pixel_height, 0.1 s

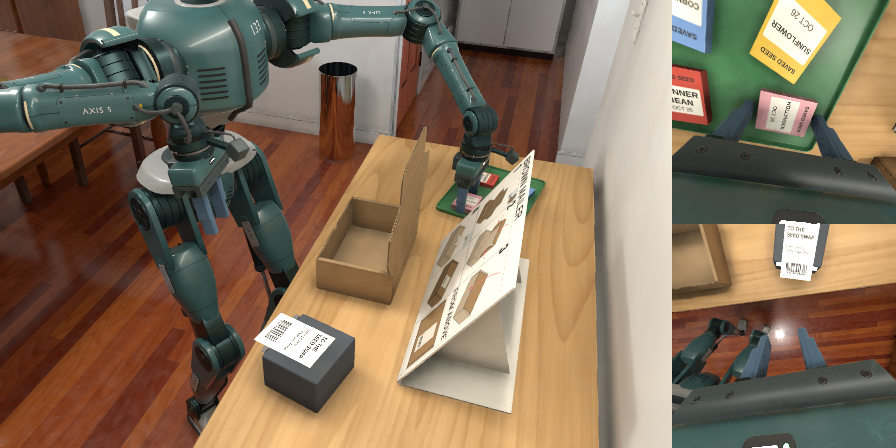R -190 575 809, 17 98 -5, -22 -1 -98, 39. L 327 812 1233, -1 100 0, -50 -1 -87, 82. Base. Camera 831, 1 59 81, 100 -1 0

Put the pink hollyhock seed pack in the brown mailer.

R215218256 L466198019500500500460 B500500500
